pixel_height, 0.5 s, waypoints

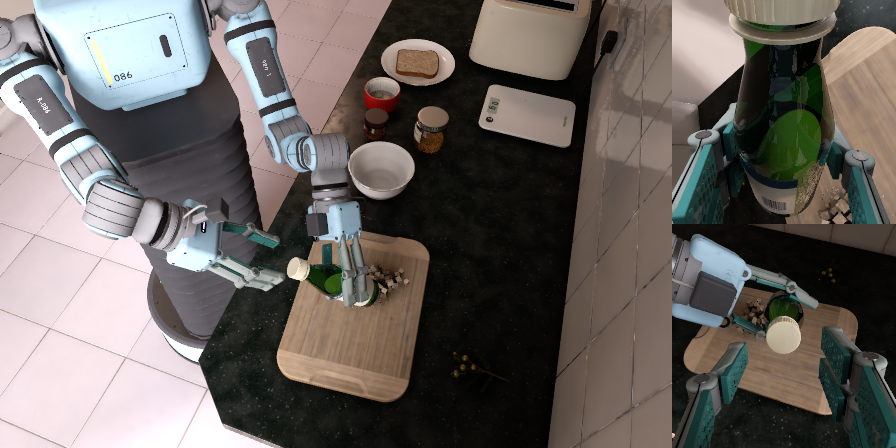R -105 672 419, 76 65 8, 6 5 -100, 56. L 10 777 423, 11 65 -75, -60 65 47, 52. Camera 915, 0 81 59, 100 0 0

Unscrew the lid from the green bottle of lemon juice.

R278262231499500501492 L342289139500500500490
